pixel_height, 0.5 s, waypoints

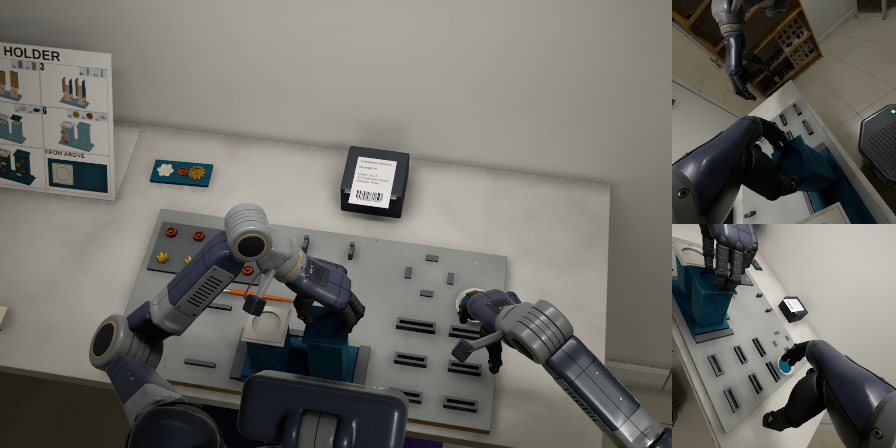R 206 1426 794, 0 100 0, -34 0 94, 83, tips 15 -2 124, 24 95 126, 7 96 125, -10 40 66, -22 39 59. L -38 1436 838, 2 100 0, -98 2 17, 45, tips 14 -16 124, 23 -75 125, 6 -75 125, -10 -40 66, -21 -39 60. Base. Camera 1621, -1 81 58, 100 2 0

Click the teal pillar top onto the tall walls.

R480339195500500500501t500500500i500501500m500500500l500500500 L326321181500501502495t502494500i500498501m500498502r499500500l500500499 B500500500
